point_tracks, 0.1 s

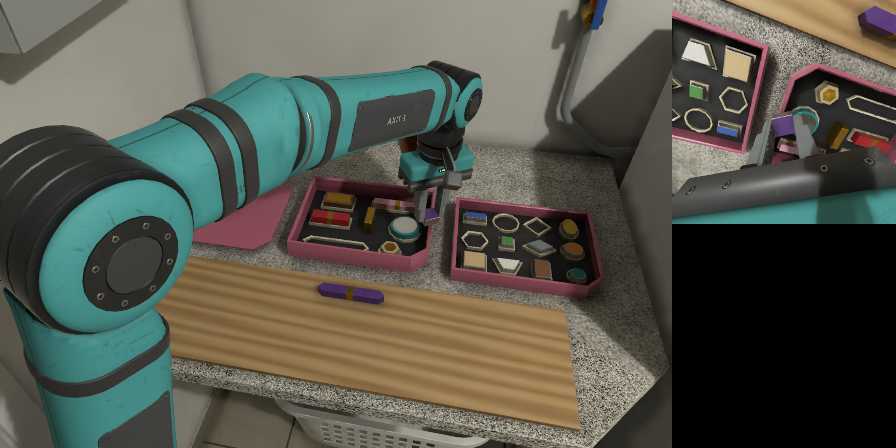R 163 -22 909, 1 73 68, -95 23 -23, 27. Camera 678, -2 -74 -68
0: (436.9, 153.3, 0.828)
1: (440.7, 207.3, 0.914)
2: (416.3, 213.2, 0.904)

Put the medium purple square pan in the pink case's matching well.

0: (480.3, 149.7, 0.834)
1: (478.3, 203.7, 0.920)
2: (459.5, 209.8, 0.909)
